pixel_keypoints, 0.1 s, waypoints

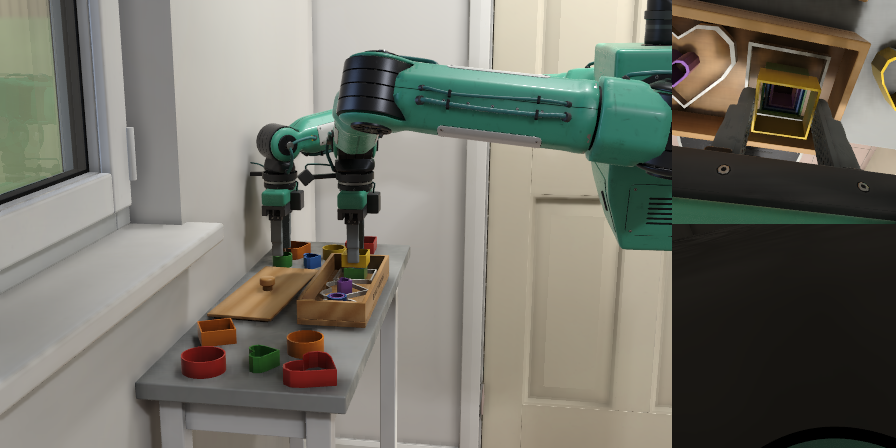R -109 44 1752, 1 97 23, 19 -23 95, 52. L 37 53 1617, 2 97 23, 19 -23 96, 45. Base. Camera 484, -1 -97 -23

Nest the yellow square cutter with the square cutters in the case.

R444450501440544501450531501 L518454502521543499516555504 B500500500
